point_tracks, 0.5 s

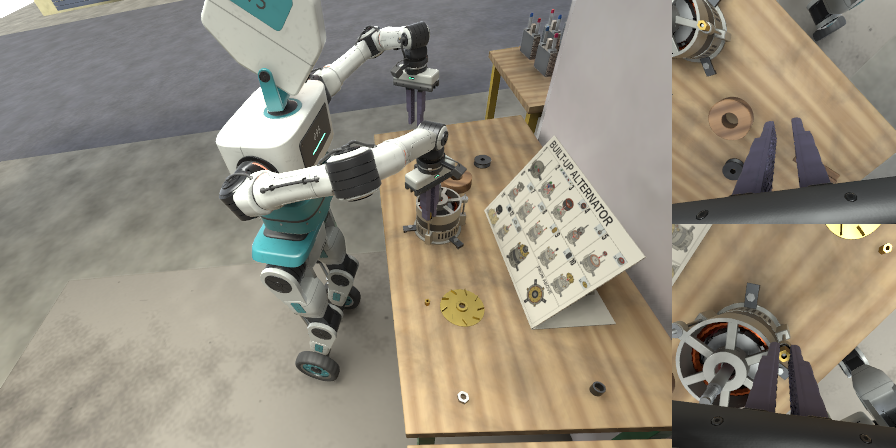R 265 -30 1030, 16 69 71, -84 47 -26, 12. L 259 -336 1171, 16 69 71, -77 -36 52, 20. Base. Camera 887, -16 -69 -71
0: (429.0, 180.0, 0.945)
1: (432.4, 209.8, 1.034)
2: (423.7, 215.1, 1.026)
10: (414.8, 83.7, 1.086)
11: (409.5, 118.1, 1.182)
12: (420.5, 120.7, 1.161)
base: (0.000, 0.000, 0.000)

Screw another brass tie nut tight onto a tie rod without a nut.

0: (428.9, 180.3, 0.946)
1: (431.6, 213.3, 1.027)
2: (424.6, 212.0, 1.035)
10: (415.0, 83.8, 1.086)
11: (409.6, 118.1, 1.181)
12: (420.6, 120.7, 1.160)
